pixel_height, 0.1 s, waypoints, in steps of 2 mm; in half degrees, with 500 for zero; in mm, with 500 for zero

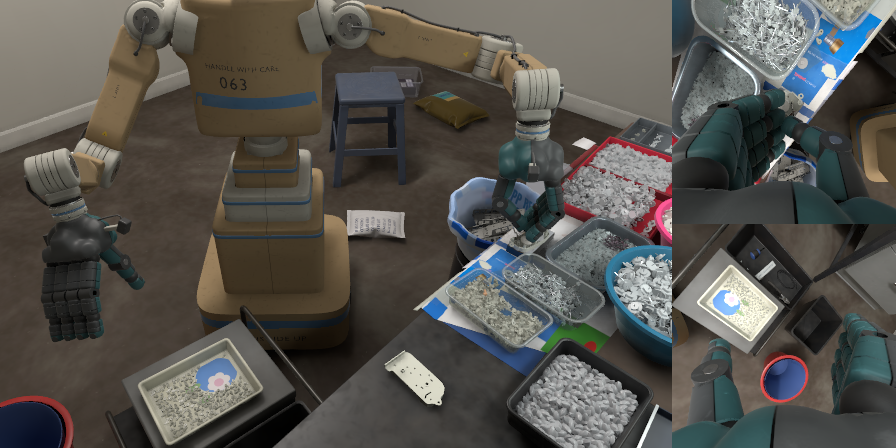R -448 767 703, 23 91 -34, -24 -29 -93, 156, tips 0 -96 181, 43 93 184, 14 93 184, -14 93 184, -43 93 184. L 385 670 833, 10 97 -21, -96 15 23, 0, tips 0 9 177, 43 -9 182, 14 -9 182, -14 -9 182, -43 -9 182. Camera 1457, 0 63 78, 100 0 0

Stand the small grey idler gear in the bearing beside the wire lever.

R106300345501501499500t500500500i500500500m500500500r500500500l500500500 L525220394500500500501t500498499i500500500m500500500r500500500l500500500
